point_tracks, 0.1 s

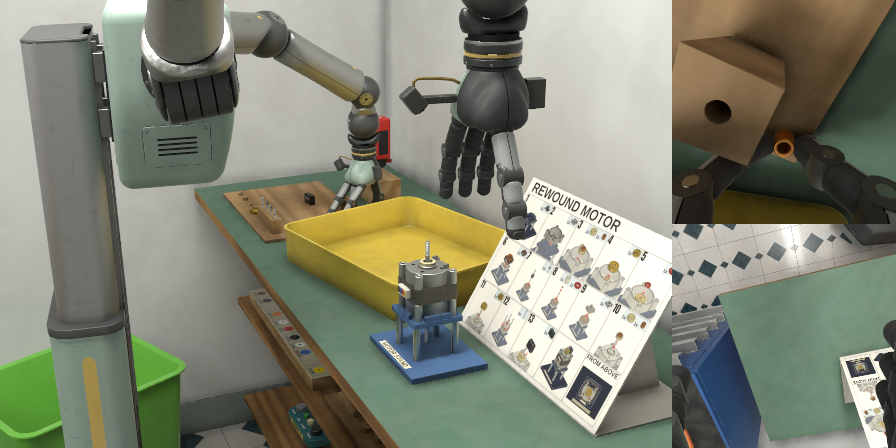R 165 -24 977, 3 95 32, -21 -31 93, 126, tips 0 -75 145, 23 74 147, 0 74 147, -23 74 147. L 73 -20 2210, 4 95 32, 75 -24 61, 11, tips 0 15 145, 23 -102 129, 0 -14 147, -23 -102 129. Base. Camera 1528, -3 -95 -32
0: (490.8, 90.9, 0.938)
1: (514.0, 222.1, 0.909)
2: (464.3, 182.7, 1.045)
3: (0.000, -0.075, 0.145)
4: (0.023, 0.074, 0.147)
5: (0.000, 0.074, 0.147)
6: (-0.023, 0.074, 0.147)
10: (363.4, 167.3, 2.171)
11: (369.3, 213.2, 2.219)
12: (359.9, 216.2, 2.200)
13: (0.000, 0.015, 0.145)
14: (0.023, -0.102, 0.129)
15: (0.000, -0.014, 0.147)
16: (-0.023, -0.102, 0.129)
base: (0.000, 0.000, 0.000)

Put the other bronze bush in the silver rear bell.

0: (490.8, 90.9, 0.938)
1: (513.9, 222.2, 0.910)
2: (464.3, 182.6, 1.045)
10: (363.4, 167.4, 2.171)
11: (367.6, 213.8, 2.216)
12: (361.6, 215.7, 2.204)
13: (0.000, 0.010, 0.143)
14: (0.023, -0.097, 0.133)
15: (0.000, -0.006, 0.143)
16: (-0.023, -0.097, 0.133)
